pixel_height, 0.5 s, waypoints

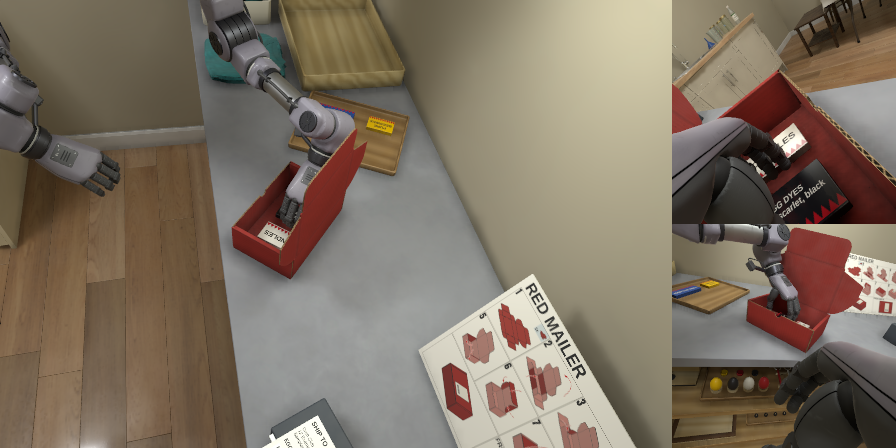R -397 853 721, 9 93 36, 97 0 -25, 39, tips 15 19 125, 23 73 126, 5 74 126, -13 74 121, -34 74 109. L 28 952 734, 0 100 0, 49 0 87, 66, tips 16 -6 124, 24 -87 126, 5 -87 126, -14 -87 122, -37 -88 109. Base. Camera 986, 10 80 59, 99 -12 0

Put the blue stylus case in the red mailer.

R100170133500500500501t500500500i500500500m500500500r500500500l500500500 L298202059500500500499t500498500i500500500m500501500r500500500l501500500 B500500500
